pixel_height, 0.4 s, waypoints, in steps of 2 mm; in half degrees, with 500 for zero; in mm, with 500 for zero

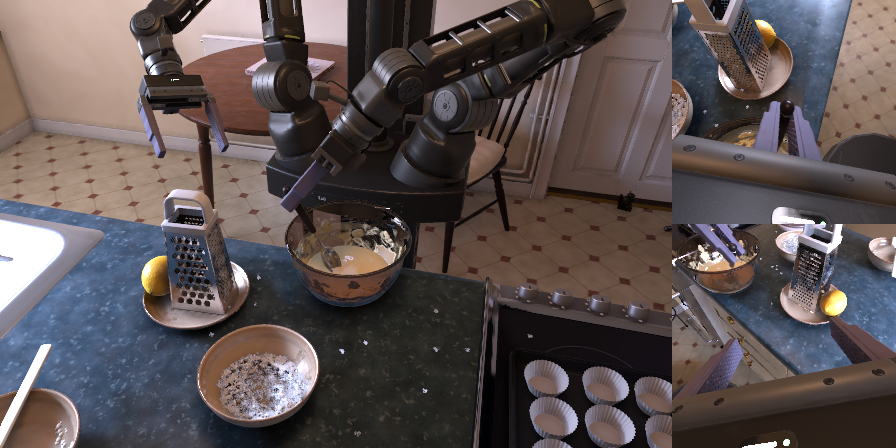R -265 477 902, 37 58 -73, -79 -21 -57, 110. L -76 501 758, -64 76 -11, 14 26 96, 12. Camera 1551, 0 59 81, 100 0 0

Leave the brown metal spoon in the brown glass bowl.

R192145537 L292205520500500500488
